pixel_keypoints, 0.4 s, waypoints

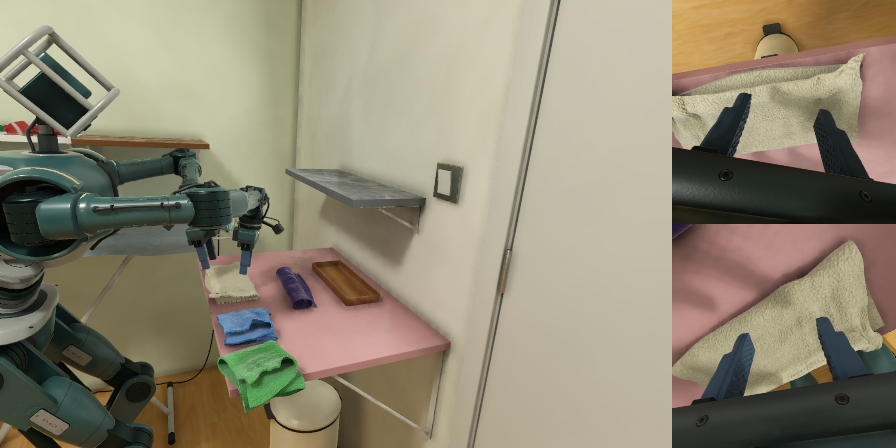R -268 125 1123, -17 96 21, 7 23 -97, 58. L -384 110 1151, 14 94 32, -2 -32 95, 59. Base. Camera 490, 7 -96 -26

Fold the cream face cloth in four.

R414509537405558533410573534 L368513479378560485381577481 B500500500
